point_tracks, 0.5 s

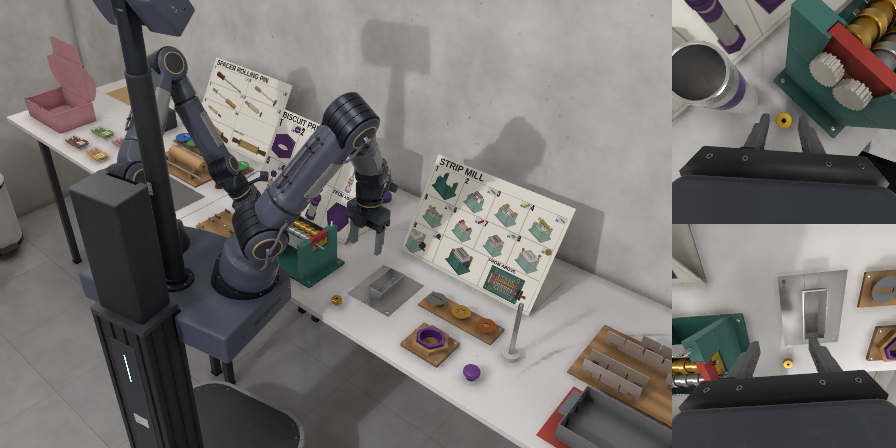R 81 54 1712, -3 84 54, 75 38 -54, 70. L -212 4 1926, 48 73 49, -5 57 -82, 41. Base. Camera 1148, 0 -82 -57
0: (367.8, 204.8, 1.647)
1: (352.3, 236.7, 1.737)
2: (378.5, 249.9, 1.688)
10: (242.6, 194.4, 1.868)
11: (263.1, 230.4, 1.901)
12: (265.8, 218.7, 1.951)
base: (0.000, 0.000, 0.000)

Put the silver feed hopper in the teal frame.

0: (387.9, 231.7, 1.649)
1: (372.3, 261.4, 1.741)
2: (399.2, 275.2, 1.693)
10: (242.7, 194.4, 1.868)
11: (263.2, 230.4, 1.901)
12: (266.0, 218.8, 1.951)
